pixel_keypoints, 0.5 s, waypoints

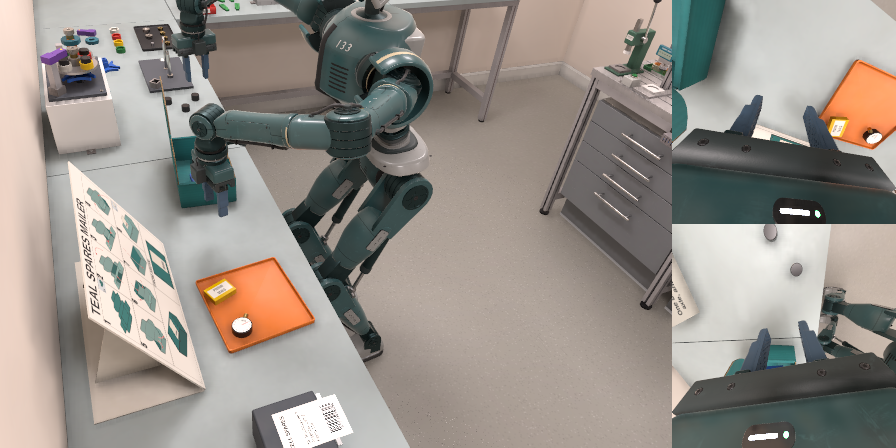R -398 -426 1606, -8 77 64, 83 -30 47, 40. L -272 -47 1272, -7 77 64, 59 55 -60, 58. Base. Camera 915, 8 -76 -64

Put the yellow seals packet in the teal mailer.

R358216500352280501370274499 L377483390393566398370536397
